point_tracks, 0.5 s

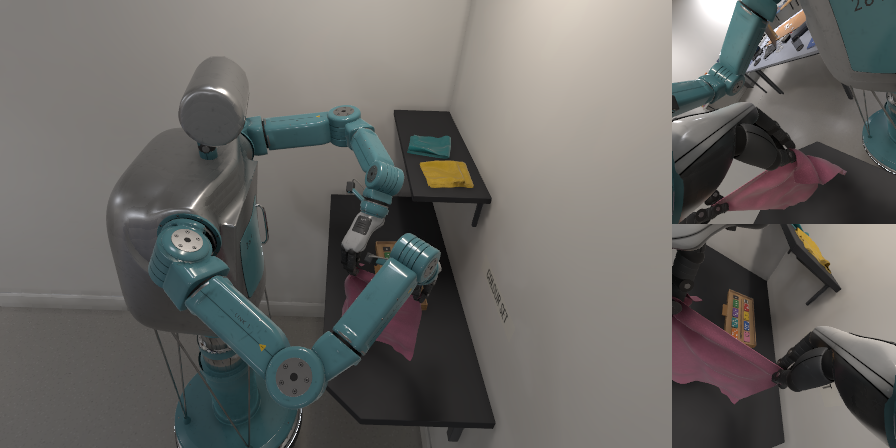R 183 157 916, -2 79 61, 59 -48 65, 0, tips 17 44 124, 22 52 126, 5 40 121. L 41 102 983, -2 79 61, 48 -52 70, 0, tips 14 -40 125, 21 -55 126, 4 -52 125. Base. Camera 961, 3 -79 -61
0: (426.0, 253.4, 0.843)
1: (415.3, 296.4, 0.910)
2: (419.4, 291.1, 0.923)
3: (0.017, 0.044, 0.124)
4: (0.022, 0.052, 0.126)
5: (0.005, 0.040, 0.121)
10: (354.8, 225.9, 0.910)
11: (354.0, 263.2, 0.990)
12: (350.2, 268.2, 0.976)
13: (0.014, -0.040, 0.125)
14: (0.021, -0.055, 0.126)
15: (0.004, -0.052, 0.125)
base: (0.000, 0.000, 0.000)

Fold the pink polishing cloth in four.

0: (426.3, 253.7, 0.843)
1: (415.6, 296.7, 0.910)
2: (419.7, 291.4, 0.923)
3: (0.021, 0.082, 0.100)
4: (0.017, 0.021, 0.109)
5: (0.006, 0.034, 0.117)
10: (350.7, 224.4, 0.914)
11: (350.2, 261.5, 0.994)
12: (346.3, 266.6, 0.980)
13: (0.015, -0.043, 0.124)
14: (0.021, -0.051, 0.125)
